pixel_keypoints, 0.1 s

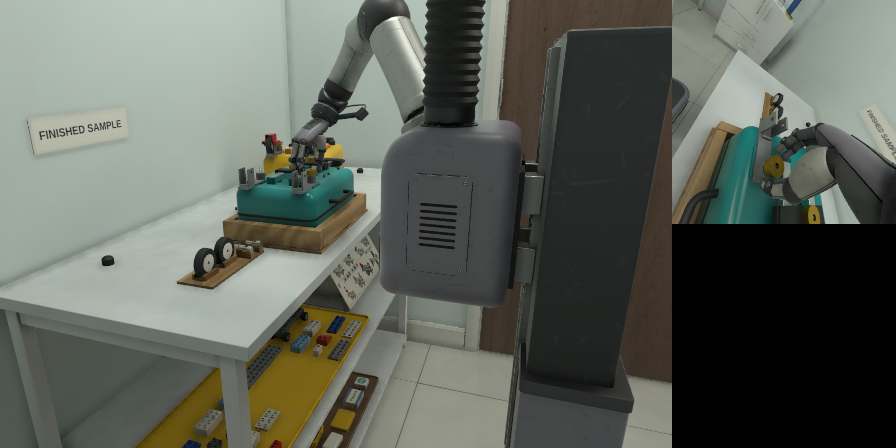R -59 -125 1122, 1 95 32, -78 20 -59, 33, tips 13 16 104, 20 62 105, 6 62 105, -8 34 55. Base. Camera 1153, -1 -95 -31

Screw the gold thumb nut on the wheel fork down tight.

R473338500479414510469421490t500499500i500500500m500500500r500500499 B500500500
